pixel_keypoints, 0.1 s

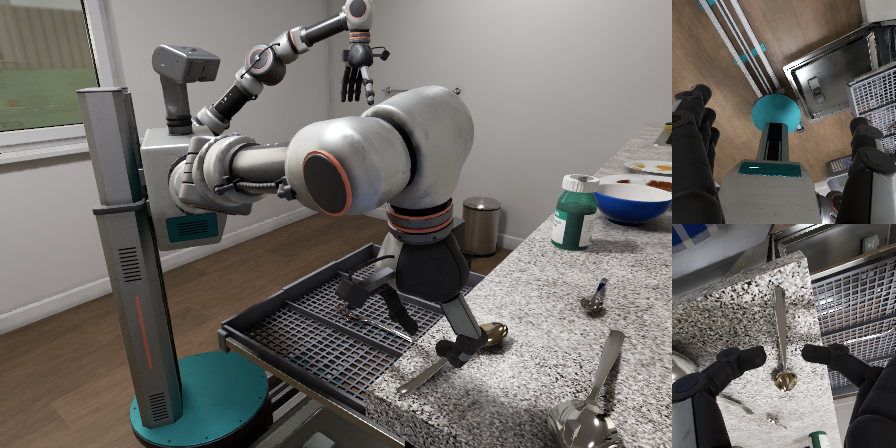R 100 130 470, 14 86 48, -60 -31 74, 30, tips 0 -25 129, 23 103 129, 0 23 130, -23 103 129. L 70 -371 1259, 2 94 34, 35 31 -88, 126, tips 0 76 145, 23 -74 147, 0 -74 147, -23 -74 147. Base. Camera 1244, -2 -94 -34

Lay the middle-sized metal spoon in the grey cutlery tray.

R589541514613696507576658514t500500500i500499501m500500500r500499501 L523245500 B500500500
